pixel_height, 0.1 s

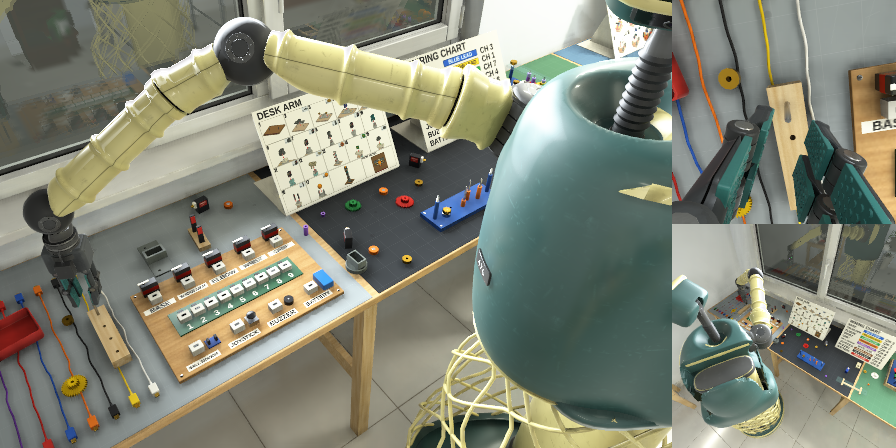R -545 901 792, 0 100 0, 99 0 17, 28. Base. Camera 1017, 0 66 75, 100 0 0

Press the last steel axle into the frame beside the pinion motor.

R085292116500500500500 B500500500
